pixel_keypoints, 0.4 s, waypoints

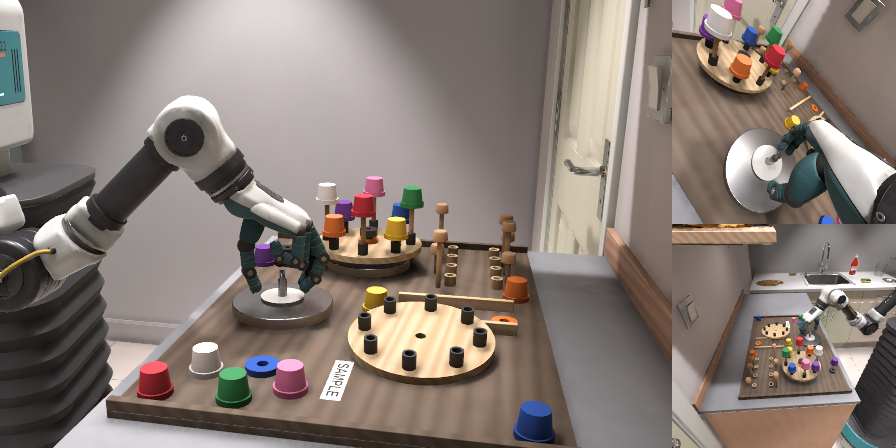R -71 73 856, 0 96 26, 98 -5 17, 47, tips 15 15 124, 24 77 125, 7 77 125, -10 40 65, -21 39 60. Base. Camera 350, 0 -96 -26

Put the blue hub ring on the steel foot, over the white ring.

R432456396410611394458602405t500505500i500495500m500496500r500500501l500500499 B500500500
